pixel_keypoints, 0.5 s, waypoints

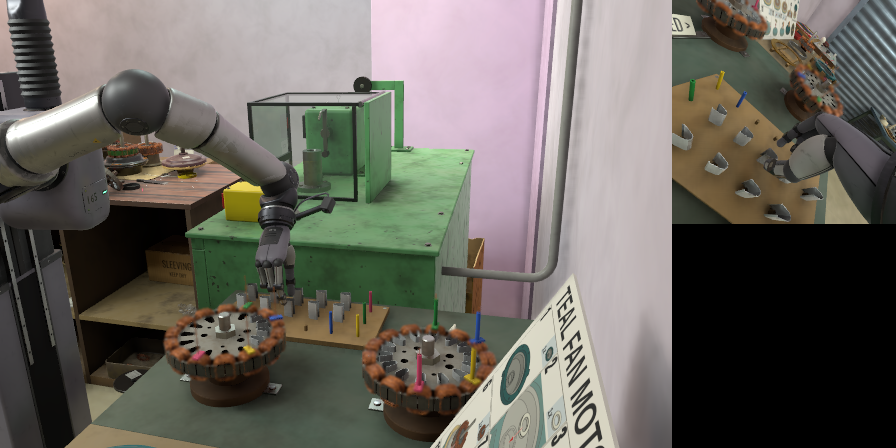R -83 118 972, 19 95 25, -28 30 -91, 12, tips 13 22 105, 13 57 105, 5 37 62, -8 34 55. Base. Camera 449, -3 -95 -31

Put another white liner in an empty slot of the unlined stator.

R435513504453609498449616510t500510500i500491500m500500500r500500499 B500501499
